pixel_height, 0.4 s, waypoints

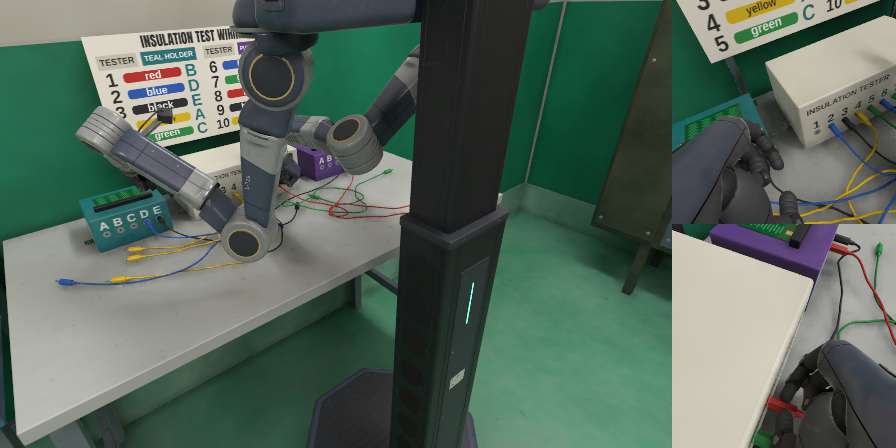R -196 492 1099, -46 88 16, 75 29 59, 2, tips 14 34 107, 18 57 110, 6 45 63, -11 44 55, -22 42 51. L -383 379 830, 34 91 22, 53 0 -85, 12, tips 17 -28 107, 17 -66 108, 6 -43 74, -10 -40 66, -21 -39 60. Base. Camera 532, -2 50 87, 100 3 0

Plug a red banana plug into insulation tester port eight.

R275184040500500500513t502492499i499510498m500498506r500498503l500499504 L172190153500500500501t500500500i500500500m500500500r500500499l500500500 B500500500
